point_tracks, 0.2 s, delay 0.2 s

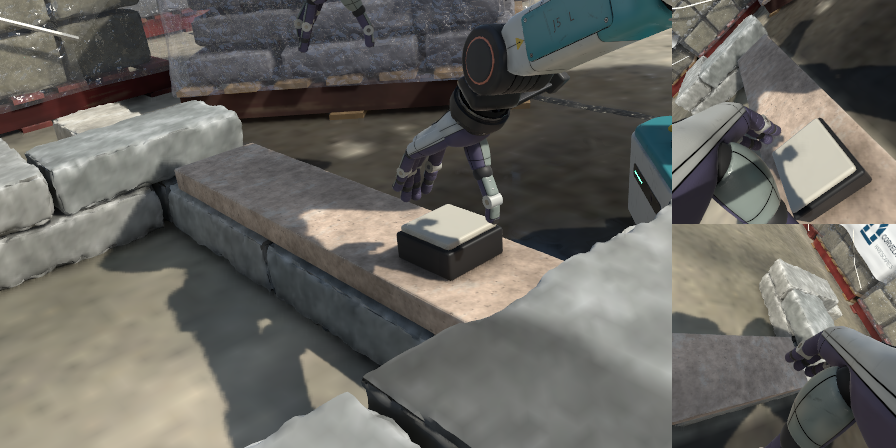R -1 -306 1198, 13 90 42, -98 5 20, 93, tips 15 -10 122, 21 103 119, 4 105 123, -13 105 119, -28 101 98. L 149 -28 887, 13 90 42, 59 27 -76, 93, tips 15 13 120, 21 -108 117, 4 -109 121, -13 -109 117, -28 -104 97. Camera 607, -13 -90 -42
0: (324.4, -32.9, 1.147)
1: (367.4, 38.3, 1.187)
2: (301.7, 45.1, 1.209)
3: (0.015, -0.010, 0.122)
4: (0.021, 0.103, 0.119)
5: (0.004, 0.105, 0.123)
6: (-0.013, 0.105, 0.119)
7: (-0.028, 0.101, 0.098)
10: (448.5, 107.3, 0.837)
11: (488.2, 212.1, 0.844)
12: (423.1, 189.4, 0.930)
13: (0.015, 0.013, 0.120)
14: (0.021, -0.108, 0.117)
15: (0.004, -0.109, 0.121)
16: (-0.013, -0.109, 0.117)
17: (-0.028, -0.104, 0.097)

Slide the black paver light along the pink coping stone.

0: (324.4, -33.0, 1.147)
1: (367.4, 38.2, 1.187)
2: (301.7, 45.1, 1.209)
10: (431.0, 105.9, 0.853)
11: (470.4, 208.6, 0.861)
12: (407.6, 186.8, 0.946)
13: (0.015, 0.023, 0.116)
14: (0.021, -0.119, 0.110)
15: (0.004, -0.118, 0.115)
16: (-0.013, -0.118, 0.112)
17: (-0.028, -0.113, 0.090)
